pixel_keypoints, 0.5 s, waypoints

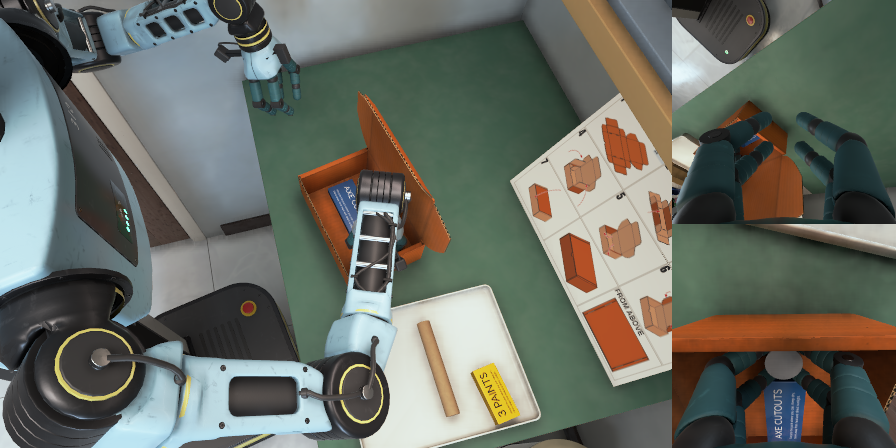R 75 49 942, 4 43 90, -91 39 -15, 15, tips 19 -16 130, 19 16 131, -19 15 130, -19 -15 130. L -99 -232 940, 26 55 79, 29 -83 48, 24, tips 19 20 131, 19 -20 131, -19 -20 131, -19 20 131. Base. Camera 901, -4 -43 -90

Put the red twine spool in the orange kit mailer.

R541498504544535503533541505t500503499i500494498m500494498r500506498 L423237500452302501443330499t500500500i500500500m500500500r500500500 B500500500
